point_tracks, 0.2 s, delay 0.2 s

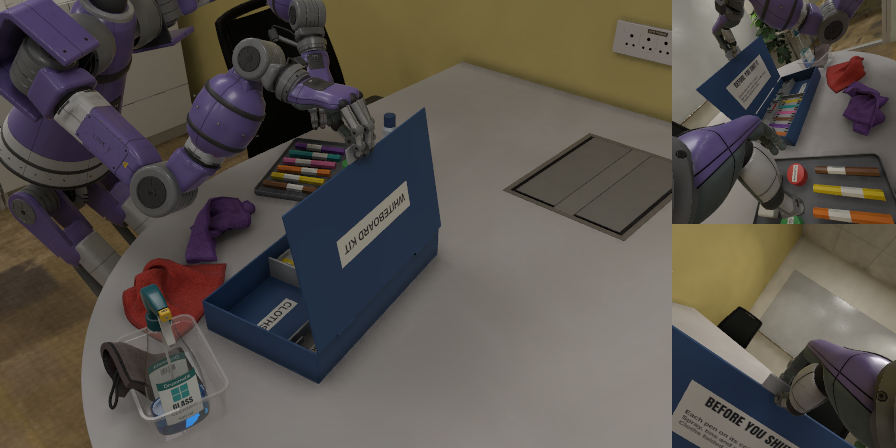R 43 -125 1109, 45 86 24, 70 -17 -70, 0, tips 16 41 123, 21 55 125, 4 55 125, -13 55 123. L -50 -247 1557, 4 83 56, -20 -54 82, 73, tips 15 -3 125, 21 -91 125, 4 -91 125, -12 -92 122. Base. Camera 847, -4 -83 -56
0: (327.9, 77.8, 1.080)
1: (357.0, 147.0, 1.116)
2: (366.0, 143.9, 1.102)
3: (0.016, 0.041, 0.123)
4: (0.021, 0.055, 0.125)
5: (0.004, 0.055, 0.125)
6: (-0.013, 0.055, 0.123)
10: (309.8, 63.4, 1.490)
11: (309.7, 105.8, 1.595)
12: (316.8, 122.6, 1.519)
13: (0.015, -0.003, 0.125)
14: (0.021, -0.091, 0.125)
15: (0.004, -0.091, 0.125)
16: (-0.012, -0.092, 0.122)
base: (0.000, 0.000, 0.000)

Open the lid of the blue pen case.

0: (341.5, 80.5, 1.066)
1: (369.1, 150.8, 1.104)
2: (378.4, 148.0, 1.090)
3: (0.018, 0.057, 0.117)
4: (0.020, 0.045, 0.121)
5: (0.005, 0.049, 0.122)
6: (-0.011, 0.047, 0.119)
10: (310.1, 63.4, 1.490)
11: (309.9, 105.8, 1.595)
12: (317.1, 122.7, 1.519)
14: (0.021, -0.090, 0.125)
